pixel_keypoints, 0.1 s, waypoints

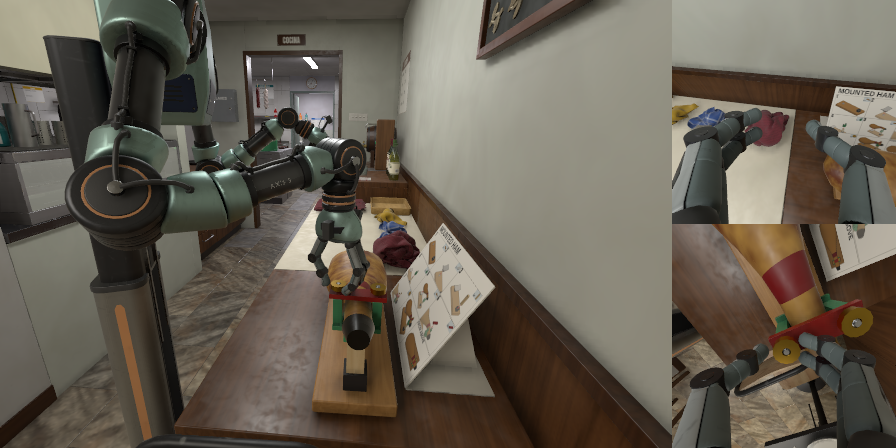R 3 112 606, -1 95 30, 88 16 -45, 33, tips 0 -26 145, 12 24 146, -12 24 146. L 37 -246 1117, 85 48 23, 5 36 -93, 48, tips 0 33 145, 12 -32 147, -12 -32 147. Base. Camera 556, 1 -95 -30

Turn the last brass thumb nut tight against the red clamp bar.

R501497498489587472513584525t500500500i500500500m500500500 L481369500510399495509394504t500500500i500500499m500500500 B500500500
